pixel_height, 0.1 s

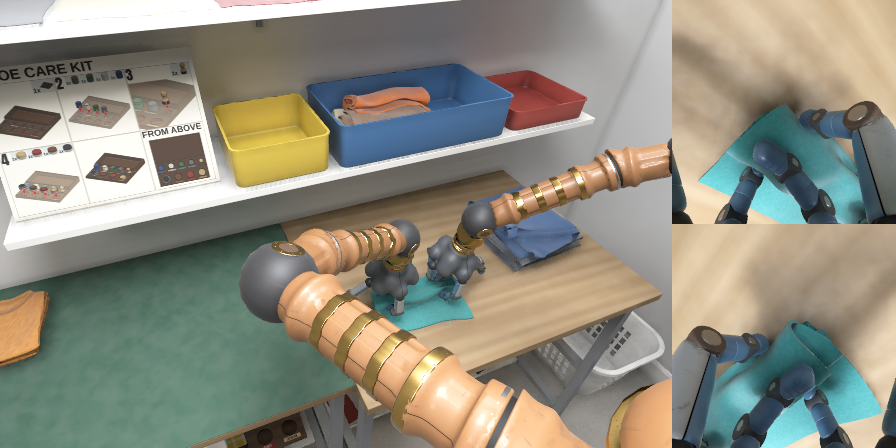R 289 889 827, -15 96 22, 31 26 -91, 50, tips 0 -37 179, 139 0 161, 0 32 180, 22 0 137. L 140 889 777, -2 96 26, -31 -26 92, 50, tips 0 38 179, 140 0 161, 0 -32 179, 23 0 138. Base. Camera 920, 0 64 77, 100 -1 0

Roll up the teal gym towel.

R437281032500500500499t500500500i501500499m500500500r500500500 L385295031500500500501t500499501i500500500m500500500r500500500 B500500500
